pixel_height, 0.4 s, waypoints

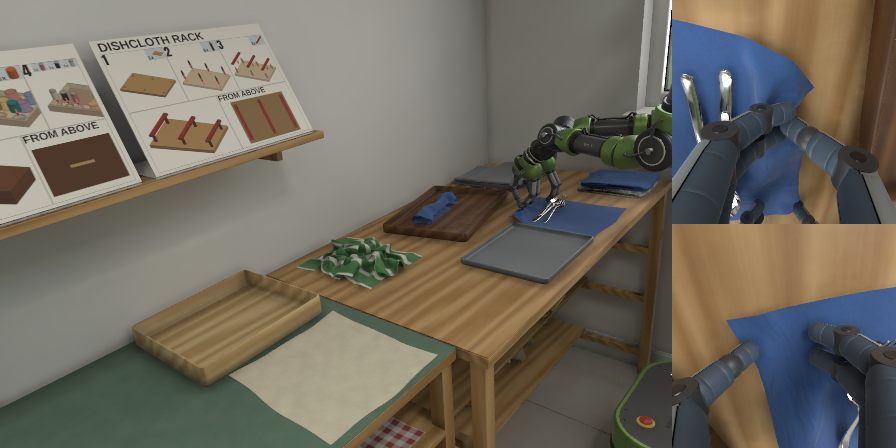R 625 614 1699, 2 100 -1, 70 -2 -71, 40, tips 0 -29 146, 12 28 146, -12 28 147. L 522 588 1581, -10 99 9, -69 -13 71, 0, tips 0 6 145, 12 0 146, -12 -5 147. Base. Camera 635, -4 35 94, 99 12 0

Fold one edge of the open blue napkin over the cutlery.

R541196015500500500499t500500500i500500500m500500500 Lt500484492i500510495m500514493 B500500500
